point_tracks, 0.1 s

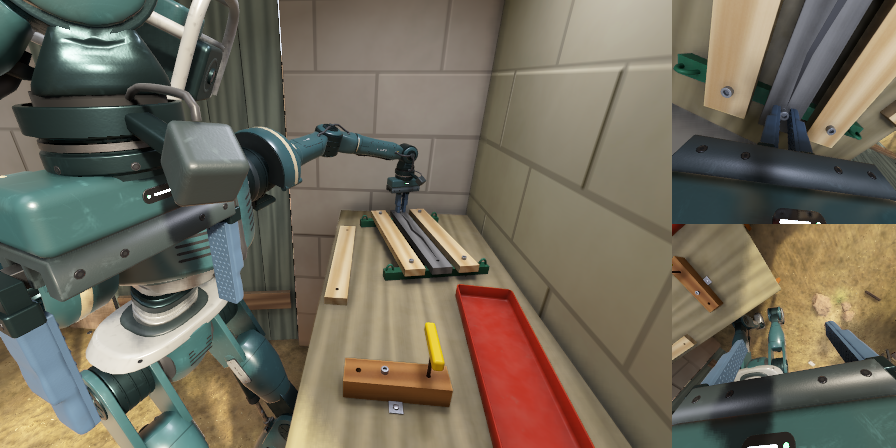R -116 76 222, 0 91 41, -42 37 -83, 110. L 242 -56 1194, -2 91 42, -96 11 -27, 12. Base. Camera 1322, 0 -91 -41
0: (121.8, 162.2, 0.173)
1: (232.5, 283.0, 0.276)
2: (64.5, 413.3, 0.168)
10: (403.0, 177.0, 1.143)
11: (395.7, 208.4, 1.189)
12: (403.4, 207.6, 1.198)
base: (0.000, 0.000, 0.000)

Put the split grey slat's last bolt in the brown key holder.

0: (121.6, 162.2, 0.173)
1: (232.4, 283.0, 0.276)
2: (64.3, 413.3, 0.168)
10: (402.8, 176.9, 1.143)
11: (397.9, 208.5, 1.187)
12: (401.2, 207.2, 1.199)
